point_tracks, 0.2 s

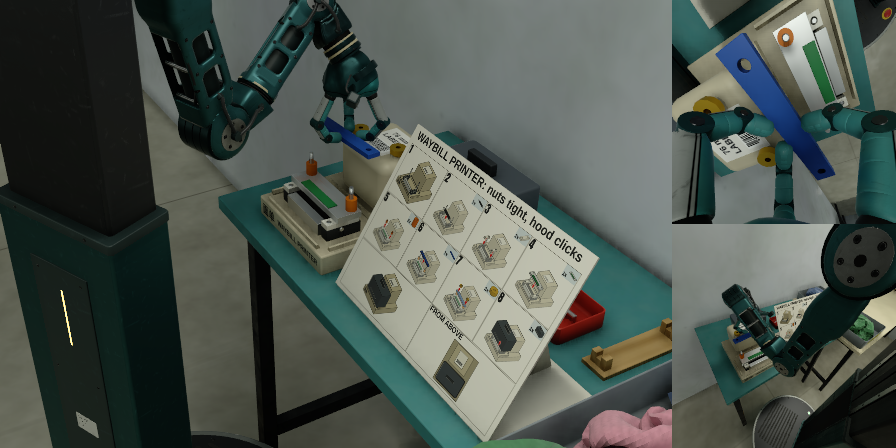R 25 -148 1702, 0 83 56, -88 -26 39, 27, tips 0 -20 135, 23 13 136, -16 9 135. Base. Camera 994, 0 -83 -55
0: (349.4, 74.3, 1.635)
1: (361.3, 140.5, 1.693)
2: (337.2, 134.4, 1.711)
3: (0.000, -0.020, 0.135)
4: (0.023, 0.013, 0.136)
5: (-0.016, 0.009, 0.135)
base: (0.000, 0.000, 0.000)

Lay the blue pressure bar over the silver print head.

0: (335.5, 93.5, 1.638)
1: (343.3, 158.2, 1.698)
2: (327.2, 153.4, 1.712)
3: (0.000, -0.016, 0.132)
4: (0.012, 0.007, 0.131)
5: (-0.010, 0.006, 0.130)
